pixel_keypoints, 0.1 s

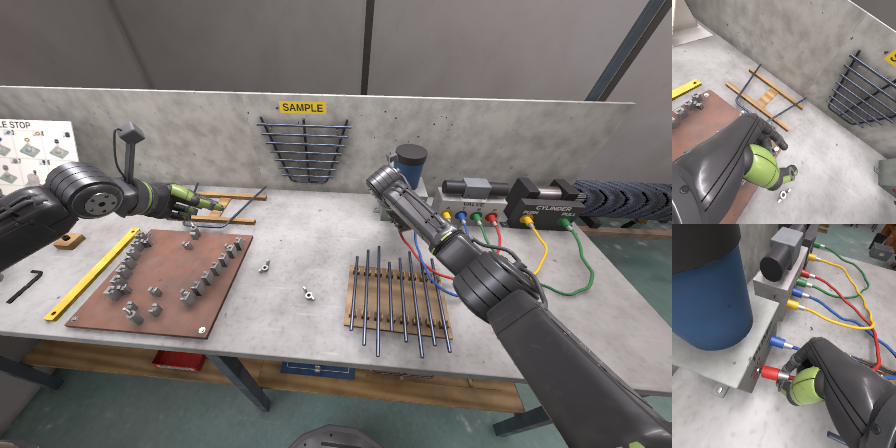R 177 -12 754, -18 35 92, 96 25 10, 0, tips 14 44 122, 16 53 124, 7 45 63, -10 43 56, -22 42 51. L -278 -44 562, 73 23 65, 60 24 -76, 14, tips 15 -26 125, 15 -67 125, 7 -43 74, -10 -40 66, -21 -39 60. Base. Camera 554, 0 -73 -68

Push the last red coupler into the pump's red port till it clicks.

R572465505551488504559491505t504517492i504479490m500500500r500500500l501500501 L315445501t500500500i500500500m500500500r500500500l499500499 B500500500
